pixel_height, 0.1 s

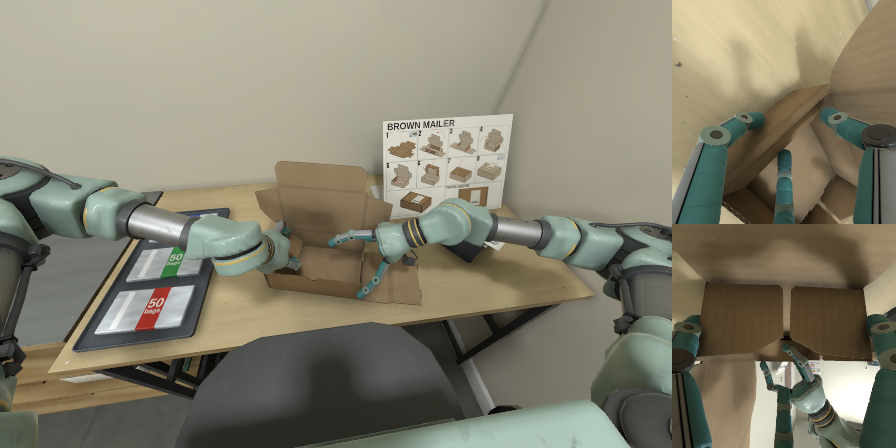R 33 450 330, -82 57 8, -36 -41 -84, 142, tips 0 -92 140, 82 48 138, -50 29 152. L -136 469 351, 7 82 56, 10 -57 82, 63, tips 0 54 147, 32 -15 150, -26 -14 149. Base. Camera 527, 0 72 70, 100 0 0

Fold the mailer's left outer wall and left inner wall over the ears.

R348254077500500500490t498510504i488487507m500500500 L281252057500500500497t500500500i497503500m502499500 B500500500
